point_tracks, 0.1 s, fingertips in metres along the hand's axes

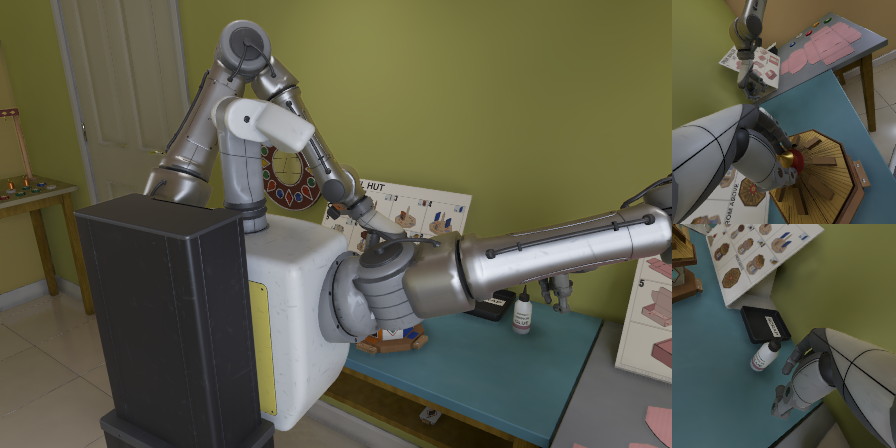R 479 181 1108, 3 94 34, -9 -33 94, 8, tips 17 33 122, 18 68 124, 7 47 80, -11 44 71. L 118 112 1151, 3 94 34, -96 -7 27, 29, tips 15 -28 134, 25 -74 136, 7 -72 136, -11 -43 71. Base. Camera 650, -3 -94 -33
0: (558.4, 254.8, 1.068)
1: (555.1, 307.9, 1.095)
2: (548.7, 301.7, 1.121)
3 thumb: (0.017, 0.033, 0.122)
4 index: (0.018, 0.068, 0.124)
5 middle: (0.007, 0.047, 0.080)
6 ring: (-0.011, 0.044, 0.071)
10: (386.6, 222.4, 1.110)
11: (375.9, 270.7, 1.157)
12: (397.0, 272.7, 1.144)
13 thumb: (0.015, -0.028, 0.134)
14 index: (0.025, -0.074, 0.136)
15 middle: (0.007, -0.072, 0.136)
16 ring: (-0.011, -0.043, 0.071)
base: (0.000, 0.000, 0.000)

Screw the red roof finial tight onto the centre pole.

0: (558.3, 254.8, 1.068)
1: (555.1, 307.9, 1.095)
2: (548.8, 301.7, 1.121)
10: (386.5, 222.7, 1.111)
11: (377.6, 271.1, 1.157)
12: (395.0, 272.7, 1.146)
13 thumb: (0.016, -0.032, 0.134)
14 index: (0.025, -0.069, 0.136)
15 middle: (0.007, -0.067, 0.136)
